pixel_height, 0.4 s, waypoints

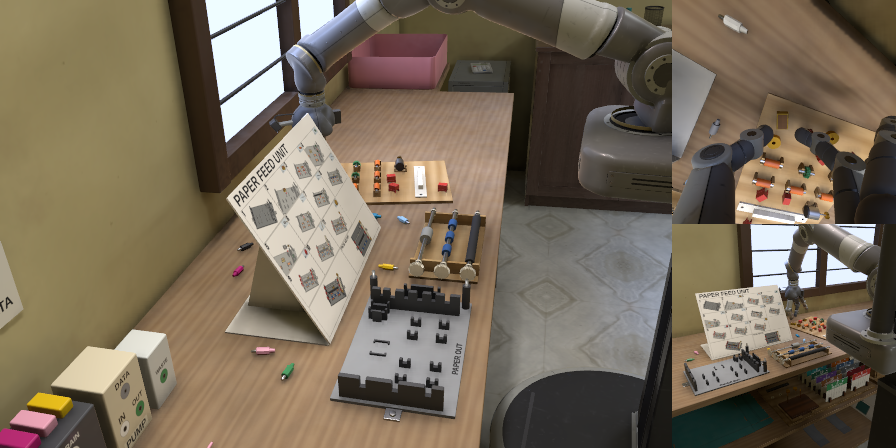R -81 614 1449, -1 100 5, -24 -5 97, 28, tips 0 -27 176, 30 123 159, 0 25 178, -30 121 160. Base. Camera 686, -3 46 89, 100 6 0

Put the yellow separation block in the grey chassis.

R317187032500500500501t500500500i500502498m500500500r500504496 B500500500
